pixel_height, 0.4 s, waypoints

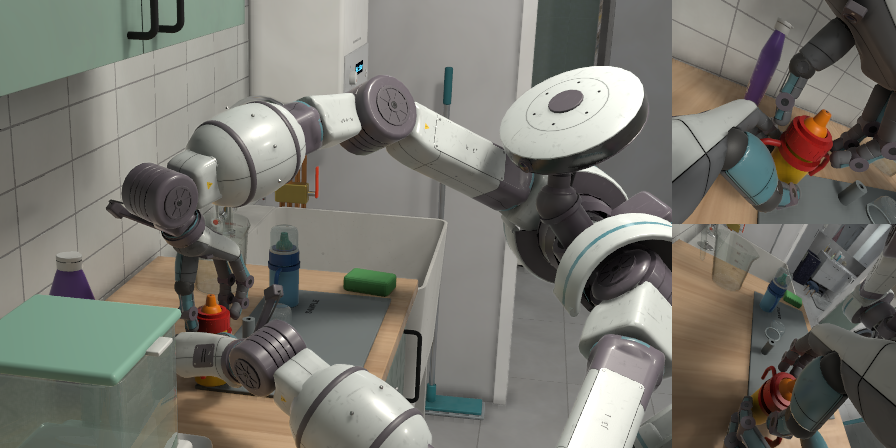R -186 589 1424, 2 100 -1, 60 0 80, 64, tips 21 16 153, 34 100 155, 9 100 154. L -187 665 1416, 4 52 85, 100 -1 -4, 50, tips 22 -22 153, 31 -92 155, 6 -93 155. Base. Camera 712, 1 29 96, 100 -2 0

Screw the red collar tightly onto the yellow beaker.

R210313123501402501501t500500500i500500500m500500500 L210358047500500500485t501466492i499521495m501513497 B500500500
